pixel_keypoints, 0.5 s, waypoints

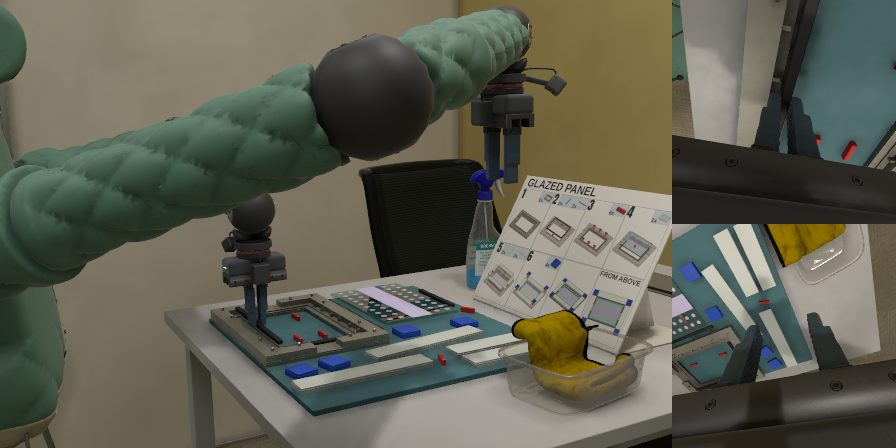R 256 -78 1181, 3 98 18, 29 16 -94, 46. L -149 179 1443, 3 98 18, 90 -11 42, 9. Camera 476, -3 -98 -18

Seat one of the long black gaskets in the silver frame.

R664307500653421500674427500 L417557502427648502416651503
